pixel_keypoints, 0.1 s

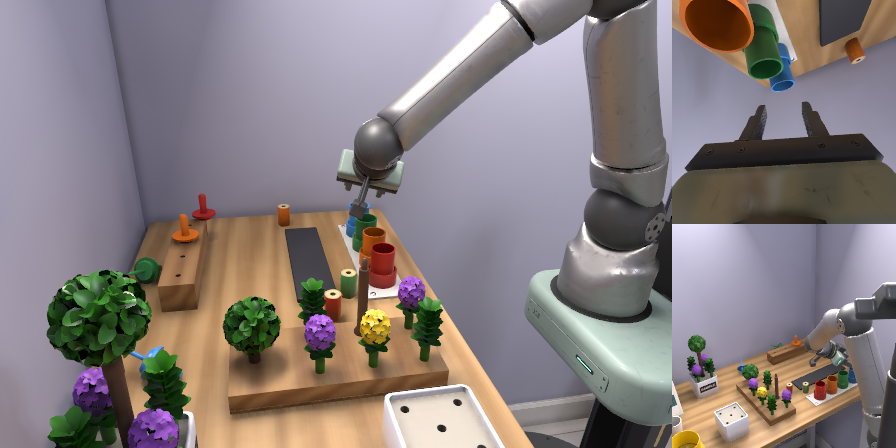R 56 -71 938, -4 22 97, -97 -22 1, 50. Base. Camera 462, 1 -90 -43

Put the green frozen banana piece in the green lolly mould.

R539403471544460466512437471
